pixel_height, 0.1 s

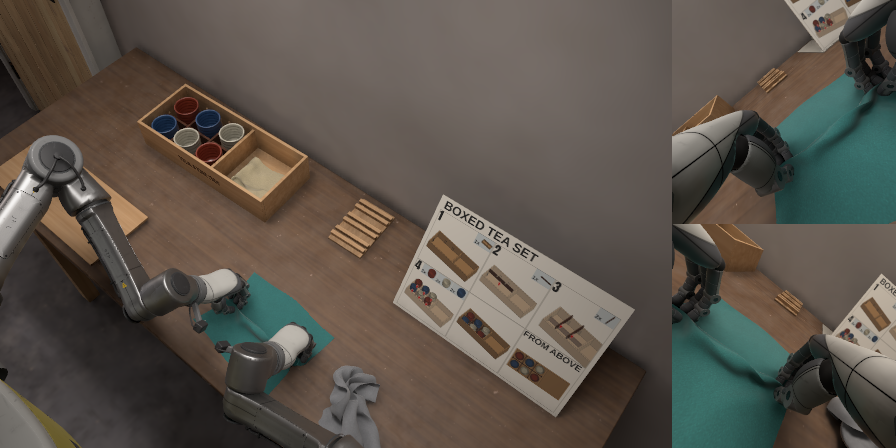R -122 1285 530, 3 100 4, 60 -5 80, 0, tips 18 45 133, 24 61 135, 6 61 135, -11 57 131. L -263 1286 648, 2 100 1, -72 2 -70, 5, tips 18 -43 131, 24 -63 133, 6 -66 134, -11 -65 131. Base. Camera 1300, -2 83 56, 100 2 0

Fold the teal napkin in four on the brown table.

R291353015t500510497i499493497m500496499r500501500 L232306013501500500496t499498500i500502500m500502500r500501500 B500500500
